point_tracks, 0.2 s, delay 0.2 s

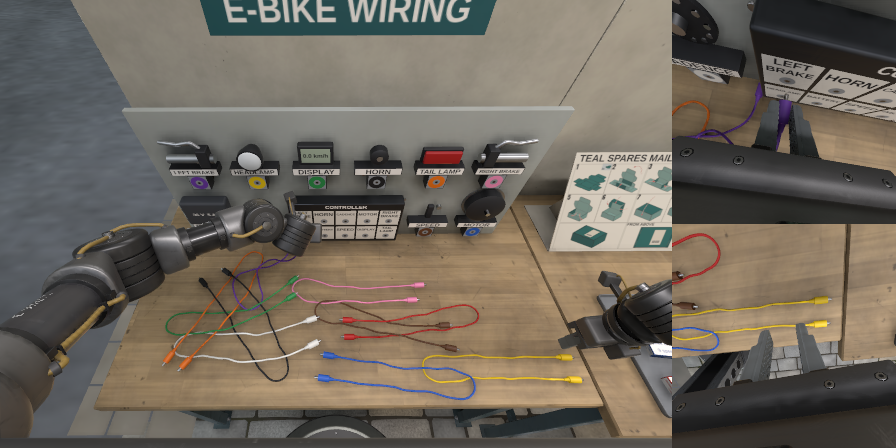R 490 242 625, -1 54 84, 99 -8 7, 28. L -94 20 841, -3 -1 100, 100 2 3, 14. Base. Head 0 52. Camera 1595, 0 -62 -78
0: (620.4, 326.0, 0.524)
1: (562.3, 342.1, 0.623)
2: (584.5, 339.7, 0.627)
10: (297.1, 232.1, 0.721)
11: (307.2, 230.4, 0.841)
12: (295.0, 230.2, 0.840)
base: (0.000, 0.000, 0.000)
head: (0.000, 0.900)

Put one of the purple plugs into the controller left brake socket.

0: (620.5, 326.1, 0.524)
1: (562.3, 342.2, 0.623)
2: (584.6, 339.8, 0.626)
10: (297.5, 230.8, 0.726)
11: (305.0, 229.1, 0.846)
12: (297.8, 229.0, 0.845)
